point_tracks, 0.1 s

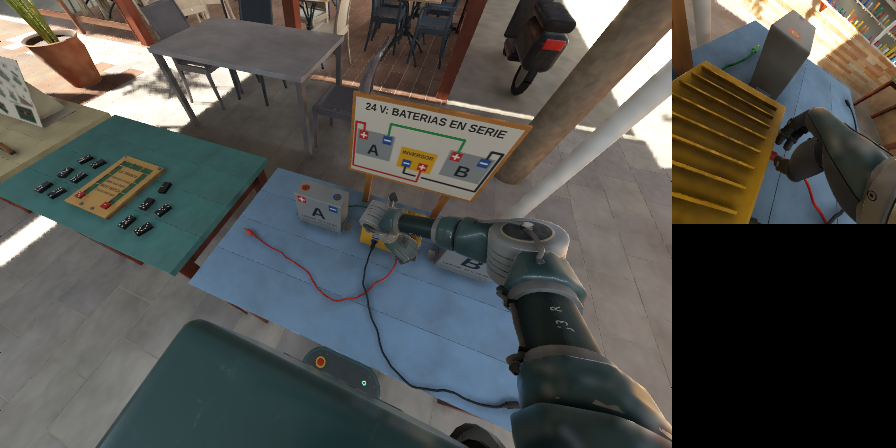R 219 99 763, 5 47 88, 90 36 -24, 15, tips 13 30 124, 24 61 125, 5 60 125, -11 43 56, -22 42 51. Base. Head 22 57. Camera 1521, 0 -55 -84
0: (407.7, 237.7, 0.657)
1: (394.3, 250.2, 0.767)
2: (404.2, 254.2, 0.759)
3: (0.013, 0.030, 0.124)
4: (0.024, 0.061, 0.125)
5: (0.005, 0.060, 0.125)
6: (-0.011, 0.043, 0.056)
7: (-0.022, 0.042, 0.051)
base: (0.000, 0.000, 0.000)
head: (0.385, 0.987)

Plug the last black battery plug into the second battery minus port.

0: (419.3, 243.6, 0.613)
1: (400.4, 253.9, 0.727)
2: (418.1, 262.9, 0.710)
3: (0.015, 0.018, 0.124)
4: (0.024, 0.075, 0.125)
5: (0.006, 0.075, 0.125)
6: (-0.011, 0.041, 0.061)
7: (-0.022, 0.040, 0.056)
